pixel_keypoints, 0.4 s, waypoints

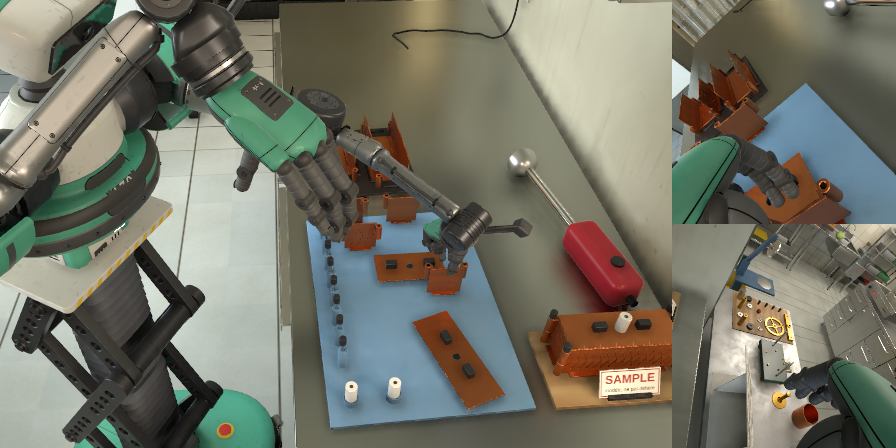R -43 -26 634, -1 73 68, 90 30 -30, 96, tips 15 -12 123, 21 106 124, 4 106 125, -13 107 122, -28 104 102. L 220 75 1240, -1 73 68, 6 68 -73, 22, tips 15 -28 124, 24 -65 126, 6 -66 125, -10 -41 66, -21 -39 59. Base. Camera 990, 1 -73 -68

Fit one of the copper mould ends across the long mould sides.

R452302501407435501509484500 L619502514611577517608560509t500494500i500509500m500508500r500500500l500500500 B500499500
